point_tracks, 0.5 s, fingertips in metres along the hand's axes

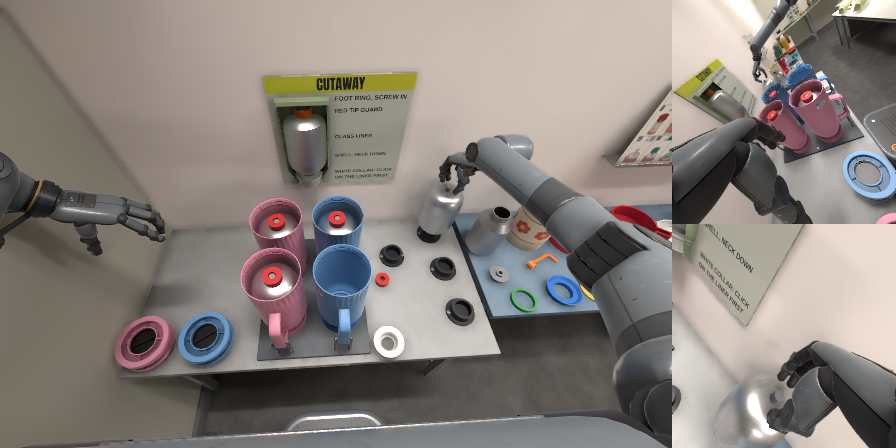R 345 -121 859, 0 61 79, -31 -75 58, 41, tips 17 18 124, 26 75 125, 6 75 125, -13 41 66. L -429 36 592, 0 61 80, -93 29 -22, 96, tips 17 13 122, 29 -106 123, 6 -107 125, -18 -107 121. Base. Camera 869, 0 -61 -79
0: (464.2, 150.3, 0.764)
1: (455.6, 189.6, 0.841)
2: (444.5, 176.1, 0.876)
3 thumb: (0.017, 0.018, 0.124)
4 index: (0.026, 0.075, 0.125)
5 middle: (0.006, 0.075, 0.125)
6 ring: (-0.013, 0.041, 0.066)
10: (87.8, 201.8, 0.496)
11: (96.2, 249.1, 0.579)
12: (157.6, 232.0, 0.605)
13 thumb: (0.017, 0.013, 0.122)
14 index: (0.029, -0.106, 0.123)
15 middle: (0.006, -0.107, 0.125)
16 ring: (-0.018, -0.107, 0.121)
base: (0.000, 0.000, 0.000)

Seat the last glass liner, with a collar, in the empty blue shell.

0: (462.5, 154.3, 0.774)
1: (452.7, 190.9, 0.857)
2: (444.7, 181.0, 0.883)
3 thumb: (0.017, 0.026, 0.123)
4 index: (0.026, 0.067, 0.125)
5 middle: (0.006, 0.067, 0.125)
10: (87.8, 201.8, 0.496)
11: (96.2, 249.0, 0.579)
12: (157.5, 232.0, 0.605)
